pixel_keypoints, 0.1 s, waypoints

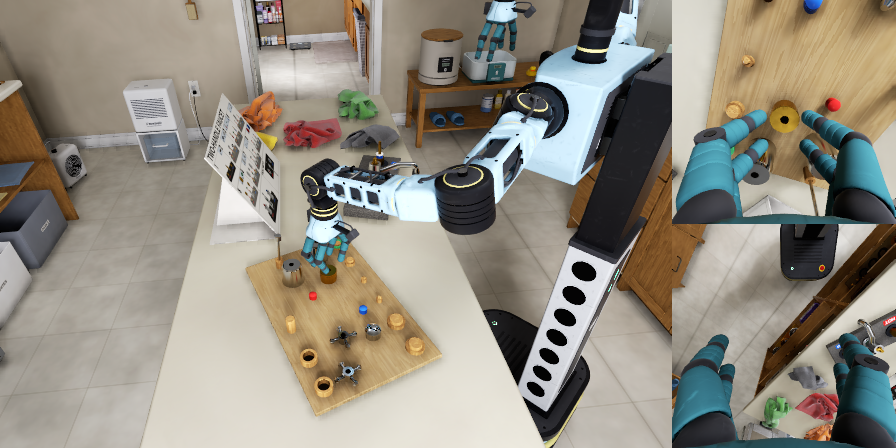R 465 -506 1294, 4 80 60, -70 45 -55, 112, tips 19 -66 131, 19 66 131, -19 66 131, -19 -66 131. L -20 83 1041, 4 79 61, -67 47 -58, 35, tips 18 26 131, 19 -26 131, -19 -26 131, -19 26 131. Base. Camera 767, -4 -80 -61

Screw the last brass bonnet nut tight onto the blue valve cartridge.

R665173501668232501646248500 L489506519484573520498557515i500500500m500500500r500500500 B500500500
